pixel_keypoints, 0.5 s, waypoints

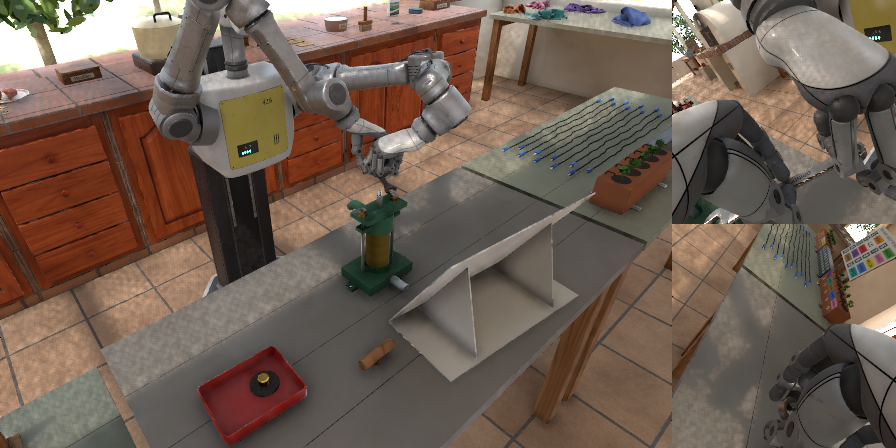R 94 -152 1204, 10 90 43, 91 -26 33, 18, tips 16 33 135, 25 68 136, 7 68 135, -11 44 71. L 112 -122 1135, -17 71 68, 97 -1 25, 0, tips 18 -40 122, 19 -62 124, 7 -49 68, -11 -46 61. Base. Camera 765, -3 -82 -57

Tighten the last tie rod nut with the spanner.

R528344510524413508539407511t500500500i500500500m500500500r500500500 L550362509543423508536422508t500493497i501508496m500500500r500500499 B500500500
